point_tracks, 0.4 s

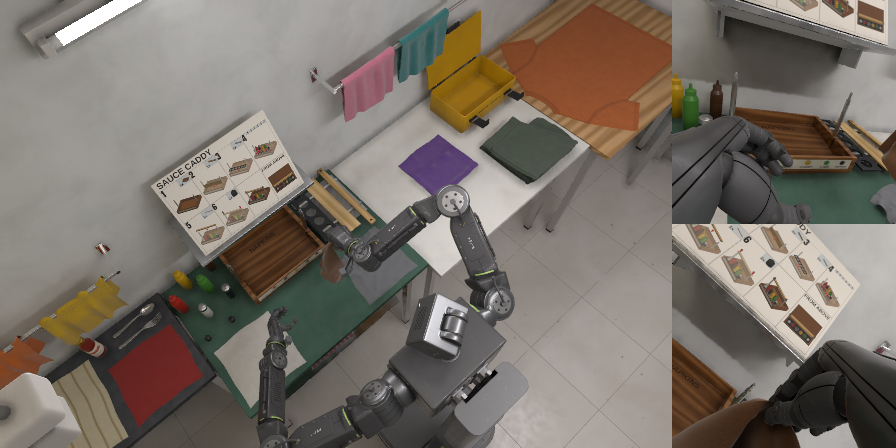R -10 56 1631, -19 14 97, -62 -79 0, 0, tips 13 33 106, 16 44 106, 2 43 107, -11 38 102, -24 40 91. L -158 312 1703, 59 -31 75, 72 61 -32, 36, tips 13 -15 104, 18 -63 105, 3 -63 105, -10 -64 102, -23 -65 92. Base. Camera 1821, -10 -48 -87
0: (339.2, 235.7, 1.514)
1: (333.9, 242.5, 1.631)
2: (330.2, 237.7, 1.631)
3: (0.013, 0.033, 0.106)
4: (0.016, 0.044, 0.106)
5: (0.002, 0.043, 0.107)
6: (-0.011, 0.038, 0.102)
7: (-0.024, 0.040, 0.091)
10: (264.5, 330.6, 1.613)
11: (294.6, 319.6, 1.694)
12: (283.3, 308.7, 1.712)
13: (0.013, -0.015, 0.104)
14: (0.018, -0.063, 0.105)
15: (0.003, -0.063, 0.105)
16: (-0.010, -0.064, 0.102)
17: (-0.023, -0.065, 0.092)
base: (0.000, 0.000, 0.000)

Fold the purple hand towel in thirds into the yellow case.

0: (339.7, 234.5, 1.513)
1: (333.7, 242.0, 1.629)
2: (329.5, 237.5, 1.629)
3: (0.015, 0.054, 0.098)
4: (0.016, 0.033, 0.102)
5: (0.004, 0.034, 0.103)
10: (264.1, 329.5, 1.618)
11: (294.7, 318.7, 1.696)
12: (283.6, 307.6, 1.715)
15: (0.004, -0.063, 0.105)
